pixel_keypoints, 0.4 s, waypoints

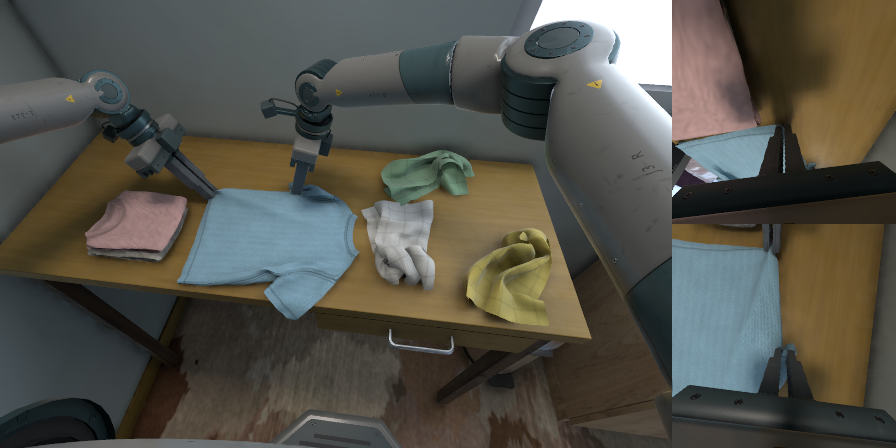R -88 -89 763, -24 56 79, 12 -79 60, 12. L -287 -73 741, 46 58 67, 12 -79 60, 4. Base. Head 7 53. Camera 1414, 0 -60 -80

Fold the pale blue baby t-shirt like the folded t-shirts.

R469390497460452502462442495 L330393500376442503371457498 B500500500 E500500
